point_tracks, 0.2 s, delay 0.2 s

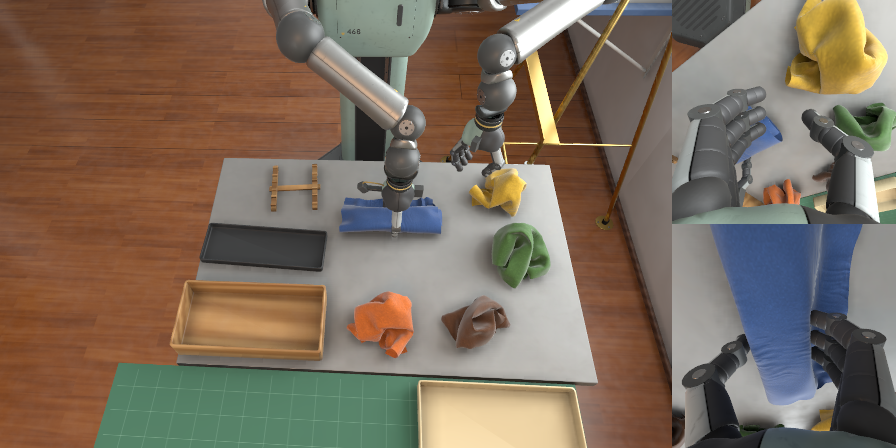R 150 -19 1265, 3 51 86, 6 -86 51, 61, tips 0 -44 145, 23 33 147, 0 34 147, -23 36 147. L 341 -143 1216, 5 55 84, 79 49 -36, 39, tips 0 29 145, 23 -28 147, 0 -28 147, -23 -28 147. Base. Camera 1870, -4 -54 -84
0: (397.4, 188.6, 1.162)
1: (393.8, 229.4, 1.244)
2: (393.9, 202.4, 1.286)
3: (0.000, -0.044, 0.145)
4: (0.023, 0.033, 0.147)
5: (0.000, 0.034, 0.147)
6: (-0.023, 0.036, 0.147)
10: (484.2, 130.0, 1.115)
11: (485.2, 169.9, 1.205)
12: (463.5, 159.1, 1.226)
13: (0.000, 0.029, 0.145)
14: (0.023, -0.028, 0.147)
15: (0.000, -0.028, 0.147)
16: (-0.023, -0.028, 0.147)
base: (0.000, 0.000, 0.000)

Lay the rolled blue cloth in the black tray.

0: (397.9, 181.8, 1.138)
1: (394.2, 221.2, 1.224)
2: (394.2, 198.8, 1.258)
3: (0.000, -0.017, 0.140)
4: (0.023, 0.019, 0.144)
5: (0.000, 0.020, 0.144)
6: (-0.023, 0.020, 0.144)
10: (484.3, 130.0, 1.116)
11: (485.2, 169.9, 1.205)
12: (463.6, 159.2, 1.227)
14: (0.023, -0.028, 0.146)
